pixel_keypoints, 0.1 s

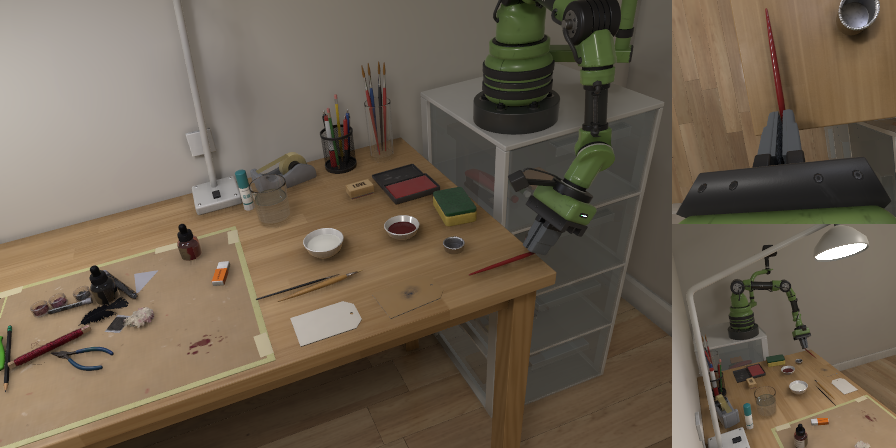R 353 36 906, -37 85 37, -31 -49 82, 3. Camera 606, -13 -83 -55

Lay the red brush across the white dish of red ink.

R730439497697533501691524496
